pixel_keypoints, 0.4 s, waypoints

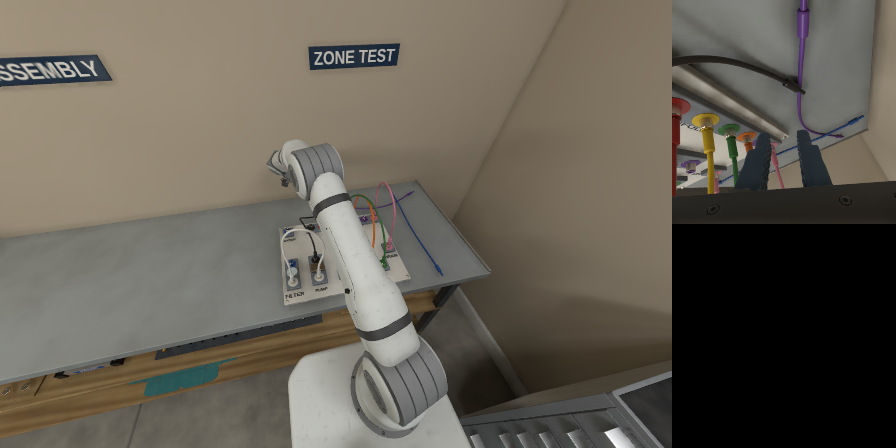R -42 -115 906, 69 43 58, 13 -87 48, 24. Base. Head -13 46. Camera 675, 0 -70 -72

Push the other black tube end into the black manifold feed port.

R475437538498464533496454541 B500500500
